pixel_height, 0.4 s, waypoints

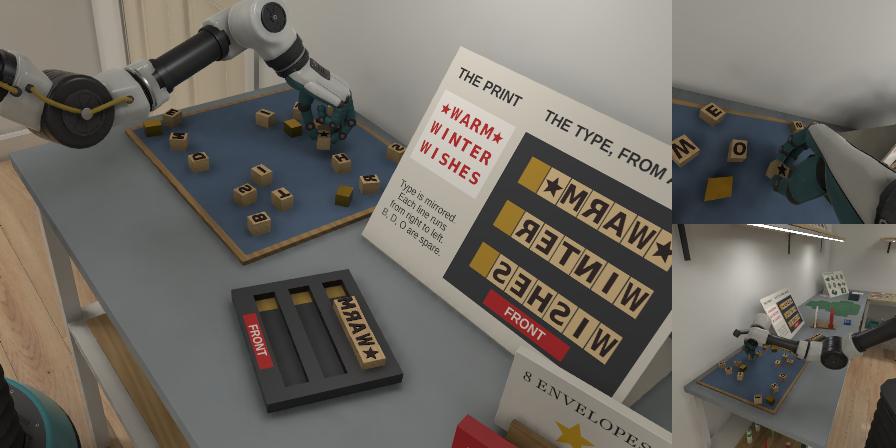R 14 587 1031, 0 100 0, 100 0 5, 17, tips 15 31 124, 24 63 126, 6 63 125, -10 40 62, -21 40 56. Base. Camera 635, 4 60 80, 100 -6 0

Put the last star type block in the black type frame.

R324130071501514500486t501514496i499493498m500493497r500500496l500500497 B500500500
